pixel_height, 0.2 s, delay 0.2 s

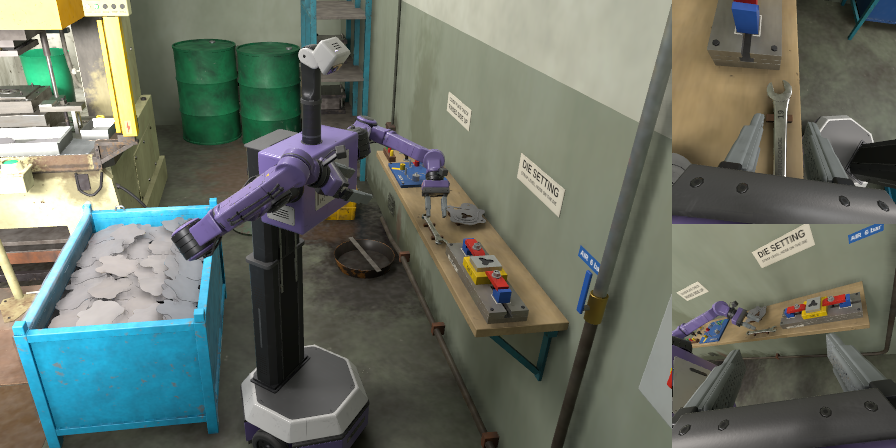R 63 603 1348, 74 44 51, 41 31 -86, 94. L 377 934 1842, 0 73 -68, -100 0 0, 46. Base. Camera 1018, 1 47 88, 100 -1 0

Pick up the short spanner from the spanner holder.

R356185415 L431215054496483500500 B500500500
